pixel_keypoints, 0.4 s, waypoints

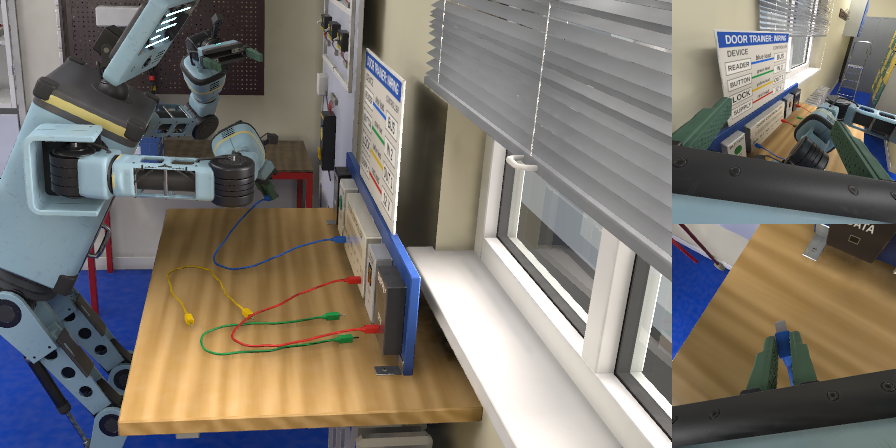R -177 -81 2101, 34 63 69, 76 25 -60, 15. L -249 -415 2021, 57 37 -74, -82 30 -48, 110. Base. Camera 764, 4 -94 -35

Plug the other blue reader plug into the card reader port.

R426404516449453503452455504 L381243500 B500500500
